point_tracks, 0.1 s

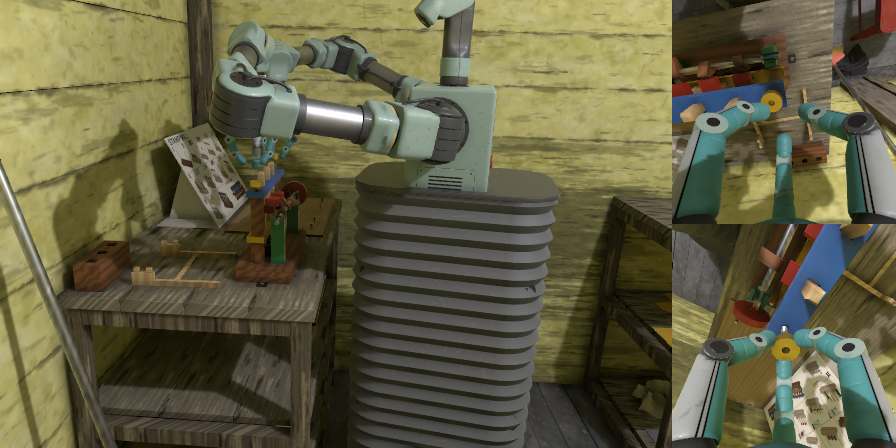R -159 -185 1445, -2 96 29, -100 -4 7, 23, tips 0 -18 146, 17 10 146, -18 11 146. L -179 -139 1195, -2 96 28, 29 27 -92, 34, tips 0 25 146, 22 -13 146, -21 -12 146. Base. Camera 1253, 3 -96 -29
0: (273.8, 105.9, 1.410)
1: (282.3, 152.8, 1.443)
2: (266.2, 152.2, 1.446)
3: (0.000, -0.018, 0.146)
4: (0.017, 0.010, 0.146)
5: (-0.018, 0.011, 0.146)
10: (251.3, 102.3, 1.161)
11: (254.3, 161.0, 1.170)
12: (250.5, 156.9, 1.219)
13: (0.000, 0.025, 0.146)
14: (0.022, -0.013, 0.146)
15: (-0.021, -0.012, 0.146)
base: (0.000, 0.000, 0.000)

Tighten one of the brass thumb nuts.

0: (274.0, 108.5, 1.411)
1: (279.7, 155.3, 1.444)
2: (269.2, 154.9, 1.446)
3: (0.000, -0.005, 0.140)
4: (0.002, 0.001, 0.137)
5: (-0.003, 0.002, 0.138)
10: (254.6, 115.8, 1.185)
11: (260.1, 173.2, 1.196)
12: (251.1, 168.5, 1.243)
13: (0.000, 0.026, 0.147)
14: (0.023, -0.013, 0.146)
15: (-0.022, -0.013, 0.146)
base: (0.000, 0.000, 0.001)
